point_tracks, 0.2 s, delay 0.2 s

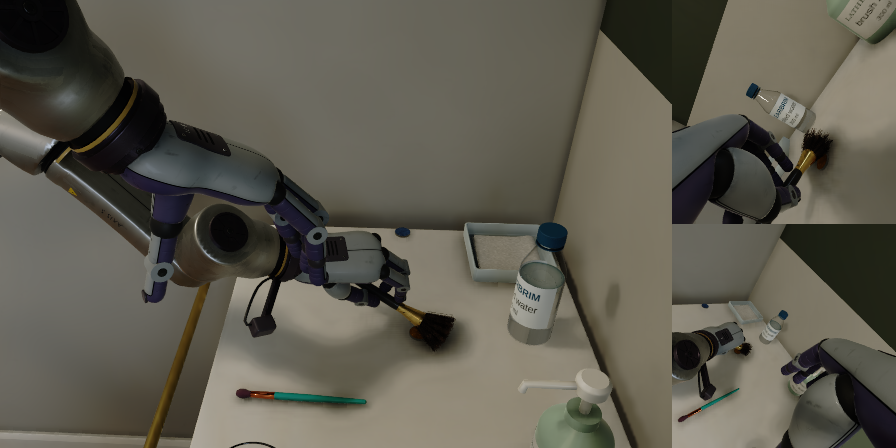R -87 37 522, -1 82 57, 92 -21 32, 106, tips 16 -12 136, 28 115 137, 5 116 138, -18 116 134. L 55 96 843, 35 46 82, -92 32 22, 11, tips 20 -45 136, 25 -81 138, 5 -64 136, -11 -24 77. Camera 1360, 0 -82 -57
0: (216.0, 137.4, 0.454)
1: (154.1, 285.8, 0.502)
2: (301.9, 250.2, 0.542)
3: (0.016, -0.012, 0.136)
4: (0.028, 0.115, 0.137)
5: (0.005, 0.116, 0.138)
6: (-0.018, 0.116, 0.134)
10: (345.4, 258.2, 0.745)
11: (365.1, 298.2, 0.846)
12: (386.8, 291.4, 0.840)
13: (0.020, -0.045, 0.136)
14: (0.025, -0.081, 0.138)
15: (0.005, -0.064, 0.136)
16: (-0.011, -0.024, 0.077)

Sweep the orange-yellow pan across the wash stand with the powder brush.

0: (215.9, 137.5, 0.454)
1: (154.0, 285.9, 0.502)
2: (301.8, 250.3, 0.542)
10: (315.5, 249.0, 0.759)
11: (341.8, 288.5, 0.860)
12: (355.4, 284.2, 0.855)
13: (0.016, -0.057, 0.131)
14: (0.026, -0.080, 0.138)
15: (0.005, -0.052, 0.129)
